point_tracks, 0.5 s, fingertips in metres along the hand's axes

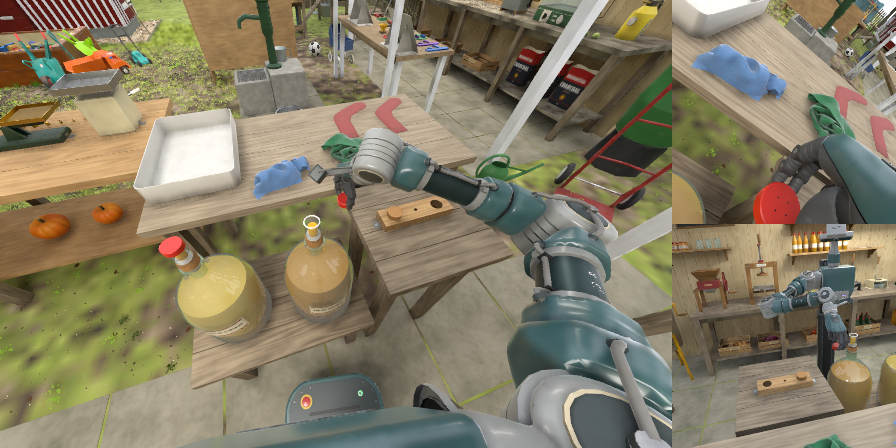R 26 -68 590, 0 61 79, -29 -76 59, 38, tips 15 20 124, 25 73 125, 5 74 125, -10 42 57, -22 42 51. Base. Camera 598, 0 -61 -79
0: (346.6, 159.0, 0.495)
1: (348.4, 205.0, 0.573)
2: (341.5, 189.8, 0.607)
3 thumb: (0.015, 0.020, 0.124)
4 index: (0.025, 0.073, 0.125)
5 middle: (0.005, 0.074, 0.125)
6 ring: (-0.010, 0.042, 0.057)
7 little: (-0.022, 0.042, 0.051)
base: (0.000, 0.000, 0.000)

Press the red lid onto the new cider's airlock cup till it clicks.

0: (308.4, 163.8, 0.413)
1: (315.5, 214.3, 0.495)
2: (311.3, 200.7, 0.521)
3 thumb: (0.020, 0.067, 0.104)
4 index: (0.021, 0.048, 0.117)
5 middle: (0.005, 0.050, 0.116)
